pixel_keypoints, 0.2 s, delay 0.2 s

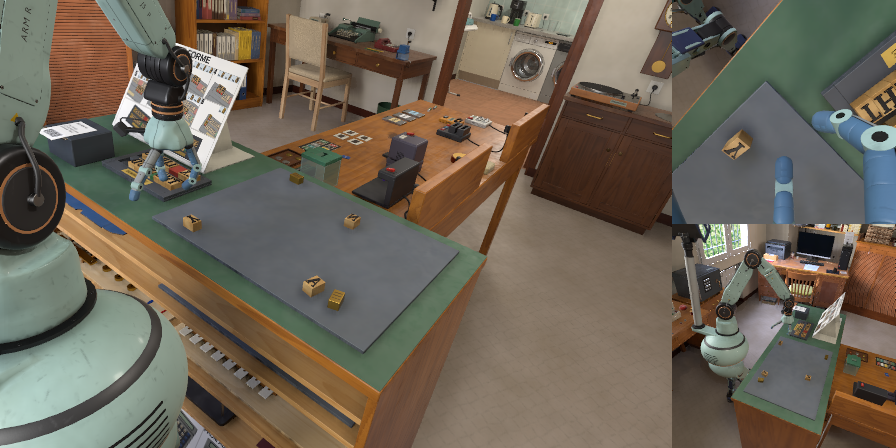R -358 -90 966, -15 84 51, 32 -45 83, 103, tips 0 -111 126, 32 18 146, -26 15 147. Base. Camera 1412, 14 -85 -51

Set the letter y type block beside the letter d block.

R347391451321485457374458451t500500500i500500500m500500500
